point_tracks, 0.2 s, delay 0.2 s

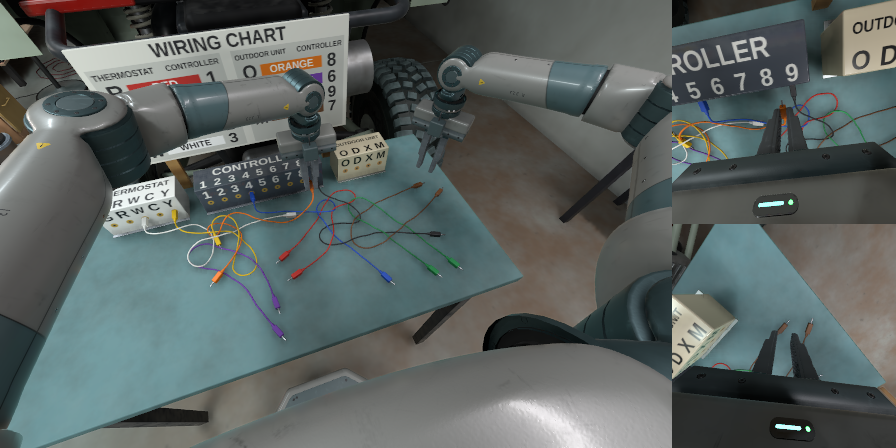R 252 -165 783, 0 58 82, 83 46 -32, 25. L -68 -109 759, -1 56 83, 96 -24 17, 11. Base. Camera 633, 0 -58 -82
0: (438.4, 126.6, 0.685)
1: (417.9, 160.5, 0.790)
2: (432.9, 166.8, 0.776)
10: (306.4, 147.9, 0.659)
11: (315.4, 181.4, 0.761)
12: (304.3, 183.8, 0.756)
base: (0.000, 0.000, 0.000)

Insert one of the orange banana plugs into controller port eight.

0: (435.5, 129.4, 0.691)
1: (418.2, 160.9, 0.800)
2: (427.6, 170.9, 0.777)
10: (301.1, 154.6, 0.688)
11: (308.3, 186.1, 0.789)
12: (301.4, 187.8, 0.786)
